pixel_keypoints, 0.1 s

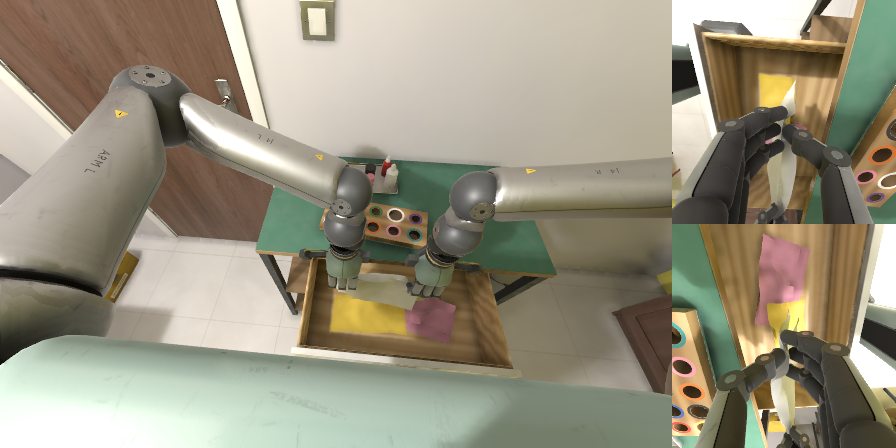R 206 146 626, -1 56 83, -10 82 -56, 1, tips 0 -7 143, 23 5 145, 0 12 147, -23 5 145. L 19 131 637, 1 56 83, 10 -83 55, 0, tips 0 7 144, 23 -5 145, 0 -11 147, -23 -5 145. Base. Head 5 56. Camera 1491, 0 -56 -83

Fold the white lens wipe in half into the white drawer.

R602538453585569457585577463t500504499i500500500m500494498r500500500 L508527453508555464507571456t500495498i500499500m500506498r500500500 B500500500
